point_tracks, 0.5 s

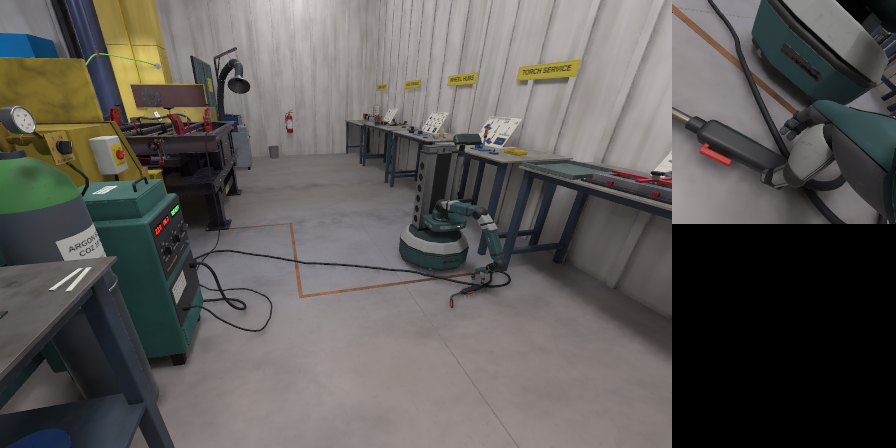R 1023 414 2019, -10 93 35, -26 -36 89, 62, tips 15 8 124, 21 85 126, 4 85 125. Base. Camera 1296, 0 -91 -41
0: (480.8, 265.5, 1.977)
1: (480.2, 283.2, 1.982)
2: (472.1, 277.0, 2.055)
3: (0.015, 0.008, 0.124)
4: (0.021, 0.085, 0.126)
5: (0.004, 0.085, 0.125)
base: (0.000, 0.000, 0.000)

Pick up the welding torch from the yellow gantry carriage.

0: (480.7, 266.5, 1.976)
1: (480.1, 284.0, 1.985)
2: (471.9, 277.6, 2.057)
